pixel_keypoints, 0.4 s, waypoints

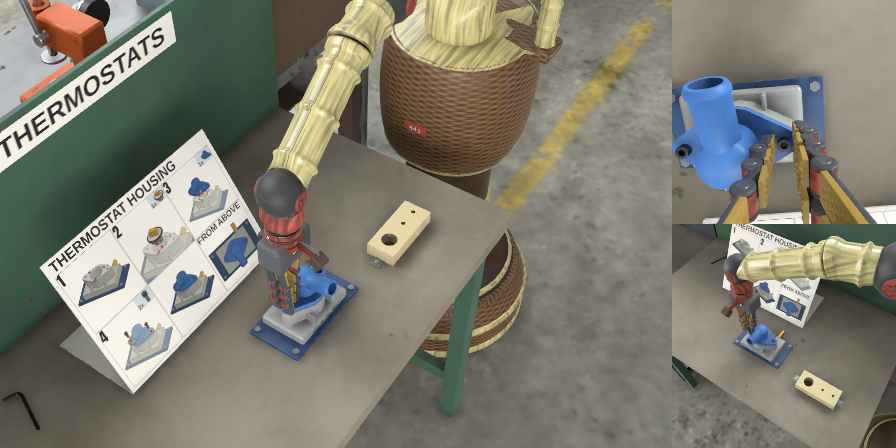R -89 137 1647, 1 67 74, -60 59 -54, 17. Camera 1405, -1 -67 -74

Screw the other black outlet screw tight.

R448546500449597501453620499
